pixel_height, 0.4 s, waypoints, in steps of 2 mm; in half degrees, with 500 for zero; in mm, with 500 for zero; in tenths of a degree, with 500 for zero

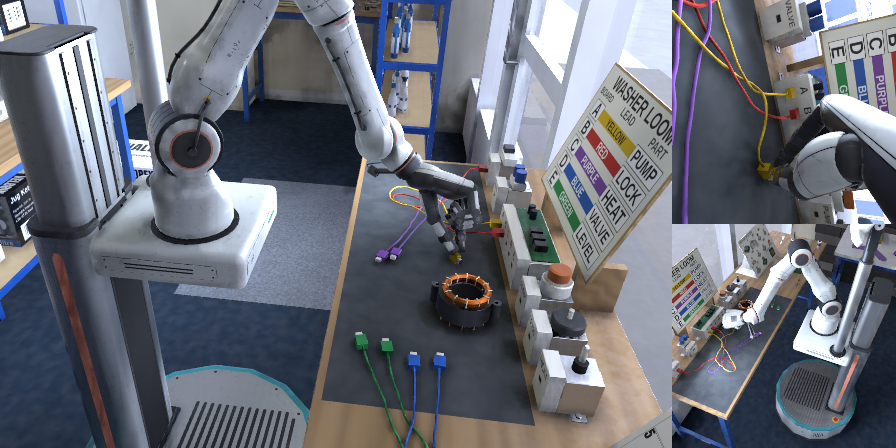R 285 666 1015, 24 82 -52, 94 -5 35, 0, tips 21 57 177, 24 75 179, 9 62 105, -14 57 94, -30 55 85. Base. Camera 1555, 1 52 85, 100 -3 0

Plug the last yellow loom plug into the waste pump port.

R454245443500500500501t500505498i500494498m500500496r500501495l500501496 B500500500
